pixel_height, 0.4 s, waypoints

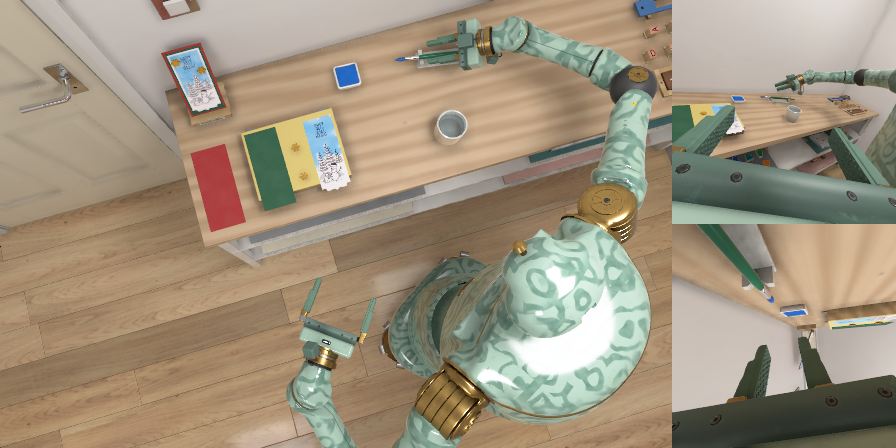R 236 1362 669, -88 47 3, 4 15 -99, 34. L 10 1198 51, 35 7 93, 94 -5 -35, 110. Base. Camera 1471, -1 99 16, 100 1 0

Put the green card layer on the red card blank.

R431051110500500500500 L344293273 B505560454
